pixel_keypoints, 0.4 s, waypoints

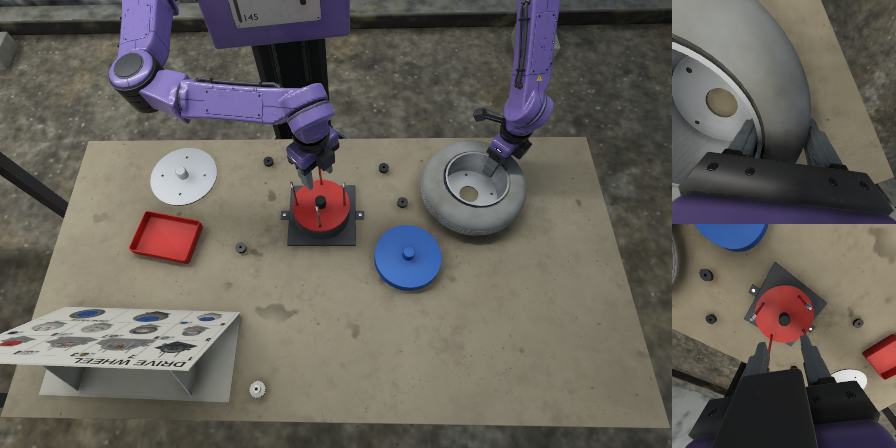R -41 -107 887, 3 42 91, -72 64 -27, 46. L 411 -156 1061, 4 42 91, 72 -64 26, 56. Base. Camera 957, -3 -42 -91

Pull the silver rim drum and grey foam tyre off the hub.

R475376500491411500469440500 L674366503668393506646425500 B500500499
